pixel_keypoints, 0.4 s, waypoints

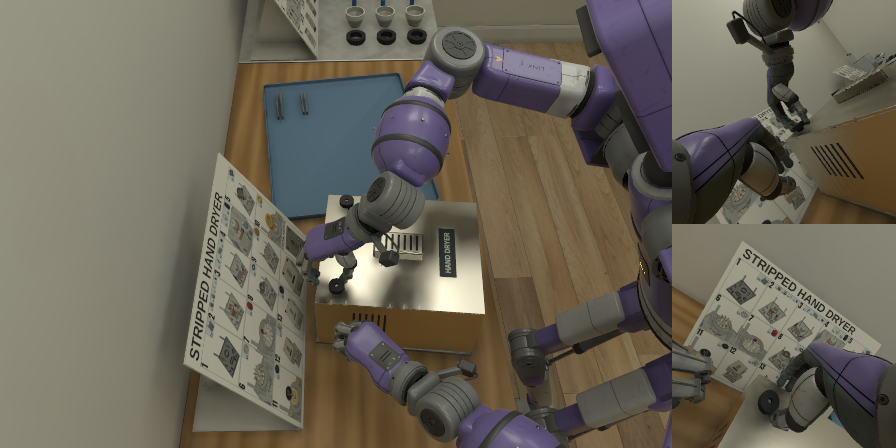R -12 92 1034, 3 62 78, -99 -6 9, 33, tips 14 22 124, 23 70 126, 6 71 125, -10 40 66. L 26 202 989, -40 20 89, 59 80 8, 12, tips 15 -33 125, 23 -60 126, 6 -60 125, -10 -40 66. Base. Camera 1027, -1 -63 -78

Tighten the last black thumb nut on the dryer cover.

R486539479502604480475600479t502501500i500501500m500500500r500501499 L549676500521691500509666499t500500500i500500500m500500500r500500500 B500500501
